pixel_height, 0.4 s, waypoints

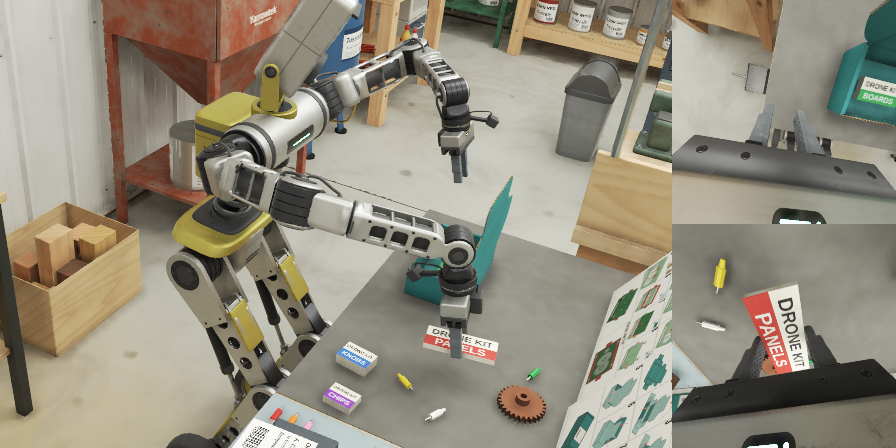R 317 942 1138, 18 98 -5, 29 -1 96, 54. L 384 878 1688, 23 97 -11, -44 0 -90, 29. Base. Camera 1020, 5 53 85, 100 -9 0

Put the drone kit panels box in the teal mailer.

R461329105500500500490 L460174142500500500500 B500500500
